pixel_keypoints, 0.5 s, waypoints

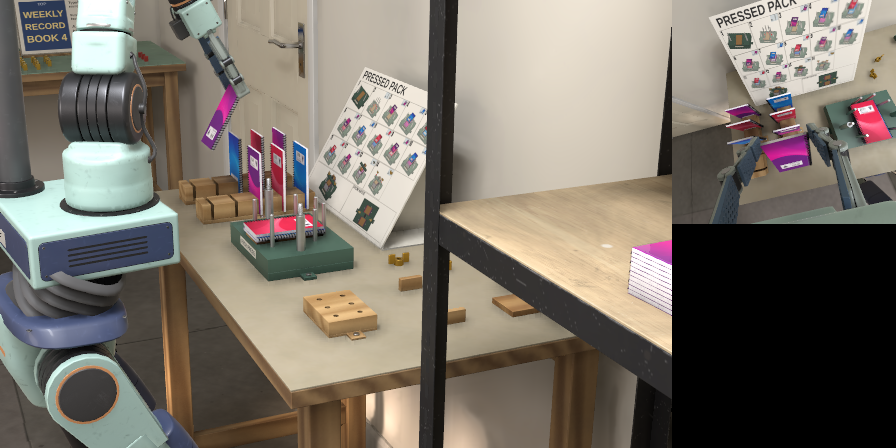R -202 -277 2052, 42 79 45, 38 30 -88, 78. Camera 662, 0 -95 -32

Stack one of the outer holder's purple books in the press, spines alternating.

R457254462444342452459357453
